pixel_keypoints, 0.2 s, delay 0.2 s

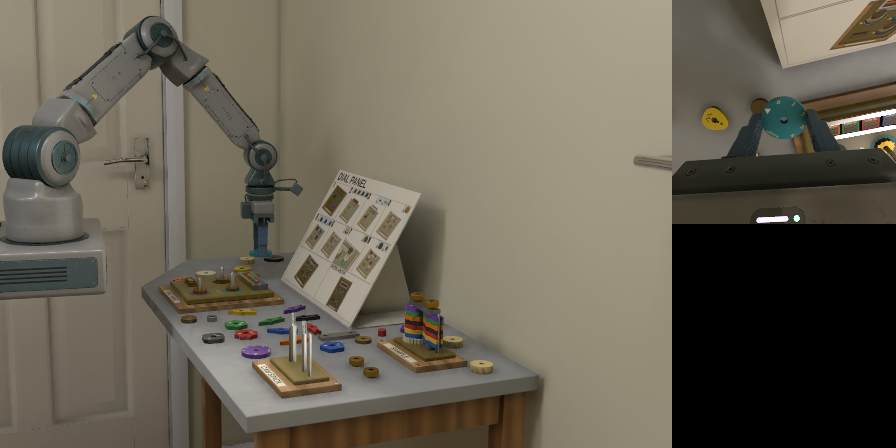R -179 60 2106, -2 98 18, 25 18 -95, 52. Base. Camera 513, 1 -98 -18

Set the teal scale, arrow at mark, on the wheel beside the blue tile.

R407462444397538438416544450 B500500500
